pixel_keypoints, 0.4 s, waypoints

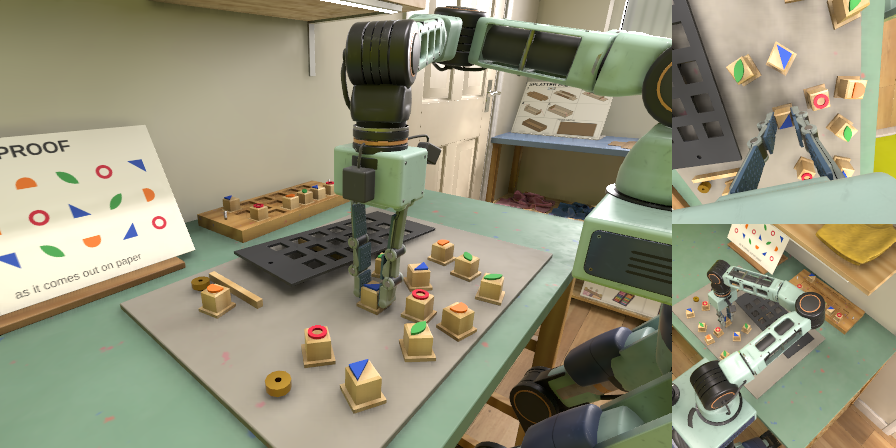R 52 81 516, 0 93 36, 76 23 -60, 27. Base. Camera 301, 0 -93 -36

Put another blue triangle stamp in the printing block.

R541458498527581491548593507 B500500500
